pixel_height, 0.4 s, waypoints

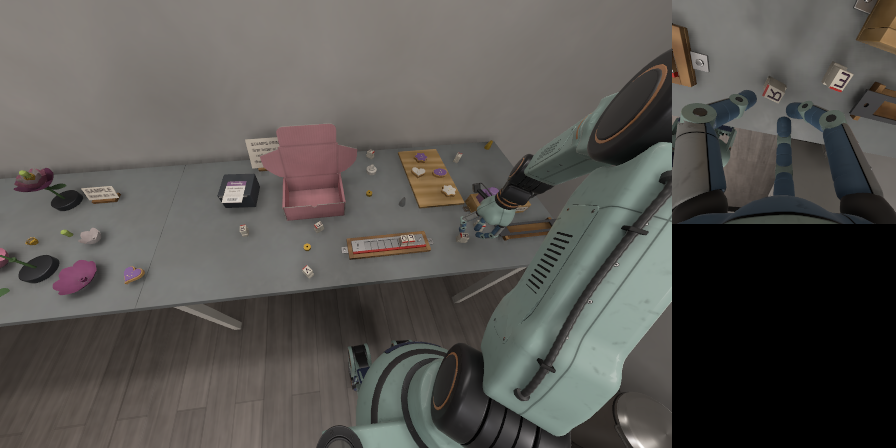R 459 627 376, 0 100 -1, 99 0 -14, 28, tips 0 -43 147, 10 5 146, -10 6 147. Base. Head -6 57. Camera 700, 0 84 54, 100 0 0

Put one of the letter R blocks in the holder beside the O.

R469235031500499500500t500500500i500500500m500500500 B500500500
